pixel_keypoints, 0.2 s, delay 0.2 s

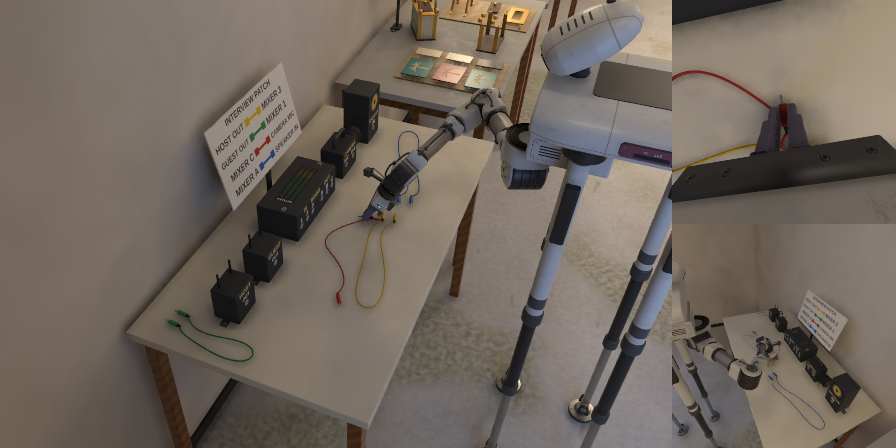R 99 -31 2093, -46 55 70, 33 -62 71, 11. Base. Camera 1361, 0 -76 -65

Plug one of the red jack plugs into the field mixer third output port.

R545431495524467498527461494
